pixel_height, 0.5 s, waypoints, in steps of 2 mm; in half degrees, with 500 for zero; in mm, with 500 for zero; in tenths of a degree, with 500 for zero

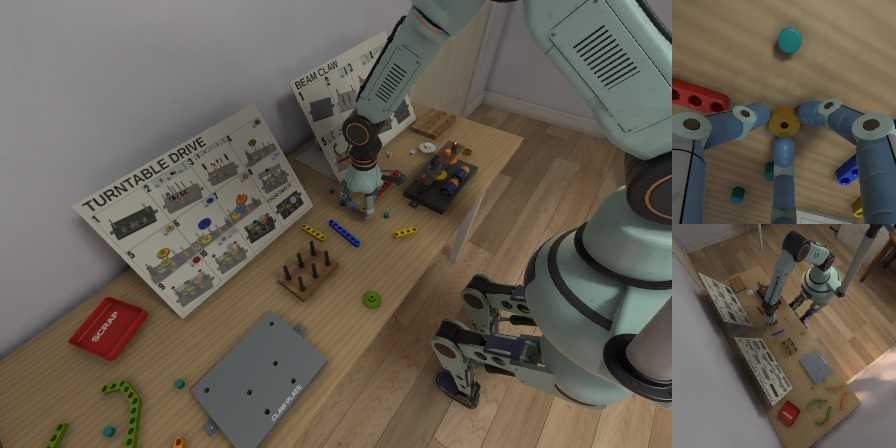R 34 618 581, 0 100 0, -73 0 -69, 26, tips 0 -22 145, 19 10 145, -17 10 145. Base. Camera 1355, -5 76 65, 100 6 0

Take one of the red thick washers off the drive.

R368181413500514500507t500497501i502501501m496502501 B500500500
